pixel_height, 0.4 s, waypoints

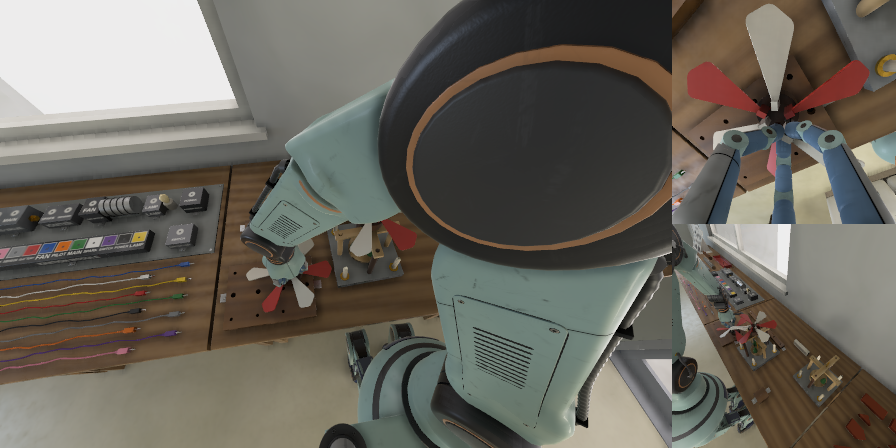R -124 584 197, -5 100 5, 56 7 -83, 3, tips 0 -8 145, 9 5 147, -9 5 147. Base. Camera 671, 0 86 51, 100 0 0

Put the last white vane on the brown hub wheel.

R290272082501500501497t500502499i485497492m515498492
